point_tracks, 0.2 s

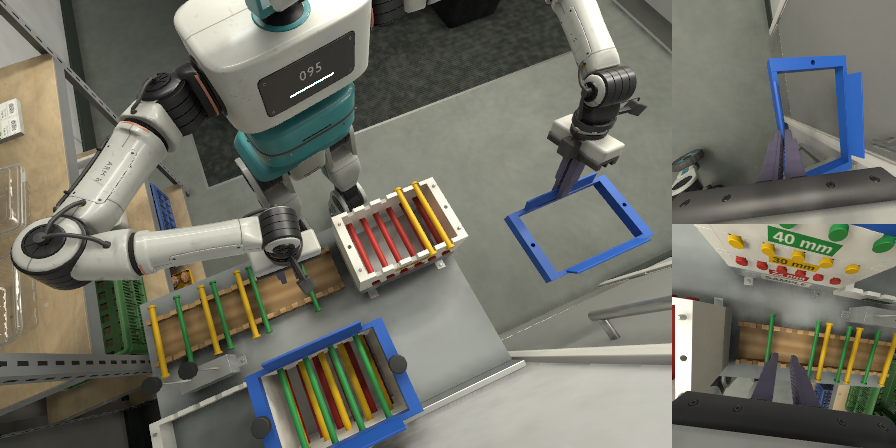R -105 116 770, -6 41 91, -92 33 -22, 21. L 529 -78 797, 17 64 75, 35 67 -65, 5. Base. Camera 912, -4 -37 -93
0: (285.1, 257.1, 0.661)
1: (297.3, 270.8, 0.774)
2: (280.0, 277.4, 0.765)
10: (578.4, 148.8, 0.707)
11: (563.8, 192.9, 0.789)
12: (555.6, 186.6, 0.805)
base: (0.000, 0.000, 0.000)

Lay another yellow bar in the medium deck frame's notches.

0: (267.9, 269.1, 0.682)
1: (281.2, 281.1, 0.795)
2: (264.1, 287.6, 0.786)
10: (578.1, 148.1, 0.707)
11: (563.2, 192.0, 0.790)
12: (556.5, 186.9, 0.803)
